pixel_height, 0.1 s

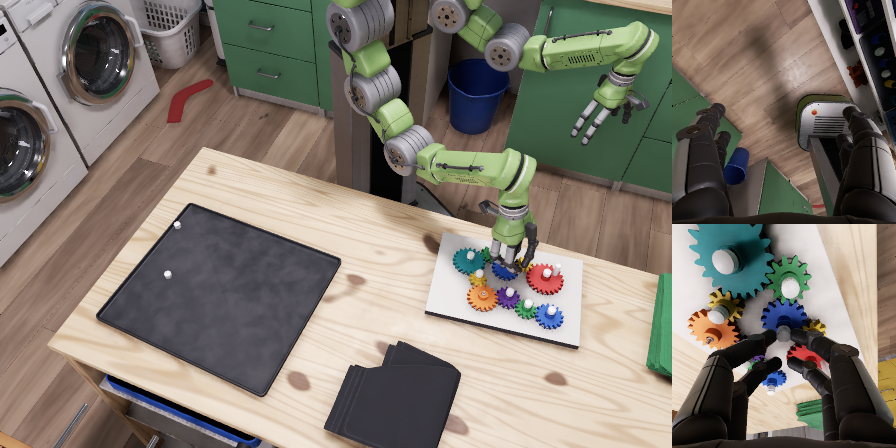R 357 1078 741, 17 97 -19, 76 0 65, 13, tips 18 -15 146, 18 14 146, -18 11 146, -18 -10 145. L 655 1052 1150, 0 100 0, -85 0 -52, 126, tips 18 74 147, 18 -74 147, -18 -74 147, -18 74 147. Base. Camera 1148, -3 78 62, 100 4 0

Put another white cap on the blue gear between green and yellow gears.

R513262065500500500487t500501500i500497499m500500500r500500501 L600125097500500500500 B500500500
